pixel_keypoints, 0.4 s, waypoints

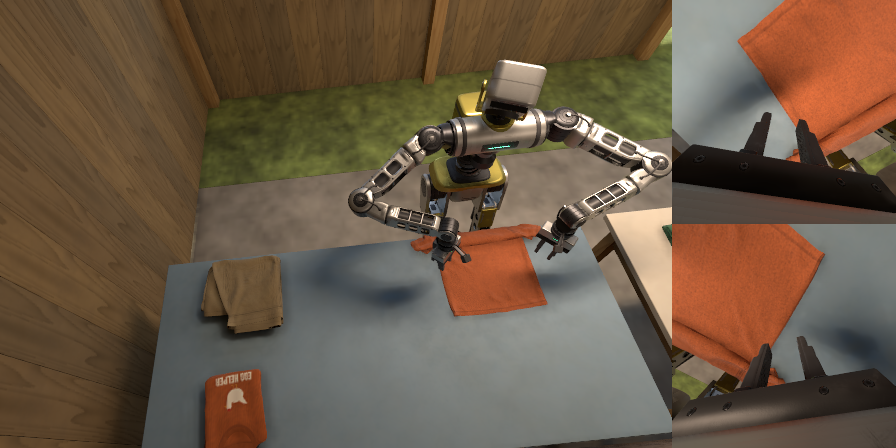R 390 138 1413, 17 58 79, -64 68 -36, 36. L 742 102 1408, -3 60 80, -76 -53 38, 36. Base. Camera 1426, -6 -52 -85

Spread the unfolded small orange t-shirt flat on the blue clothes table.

R620560489624584481611593488 L719543490698571482715576489 B500500500
